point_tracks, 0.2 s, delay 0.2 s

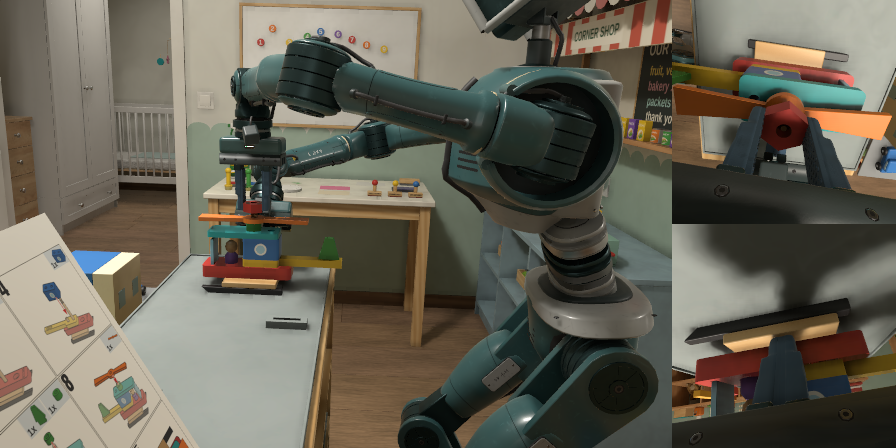R -152 68 1135, -6 89 -45, 100 6 -2, 0. L -150 -37 1061, -2 97 24, -99 -5 12, 34. Base. Camera 391, 3 -97 -24
0: (264.4, 204.2, 1.190)
1: (252.3, 257.6, 1.135)
2: (262.5, 258.2, 1.135)
10: (251.9, 136.4, 1.032)
11: (238.6, 201.9, 1.064)
12: (267.3, 203.2, 1.057)
base: (0.000, 0.000, 0.000)

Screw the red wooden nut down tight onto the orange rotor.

0: (264.3, 206.0, 1.190)
1: (252.1, 259.5, 1.136)
2: (262.6, 260.1, 1.136)
10: (252.2, 138.1, 1.034)
11: (251.9, 203.2, 1.070)
12: (256.1, 205.1, 1.053)
